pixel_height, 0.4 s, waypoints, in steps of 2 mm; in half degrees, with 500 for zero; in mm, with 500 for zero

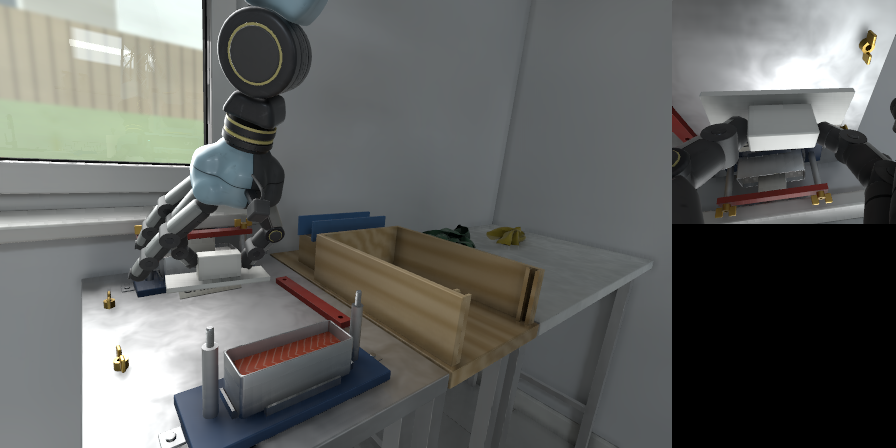R -158 160 466, -28 92 28, -87 -12 -48, 54, tips 0 -41 175, 30 99 175, 0 36 178, -30 96 176. Camera 1147, 2 21 98, 100 -7 0

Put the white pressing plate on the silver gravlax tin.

R262264499500489499485t500524494i500500500m500463487r500499500
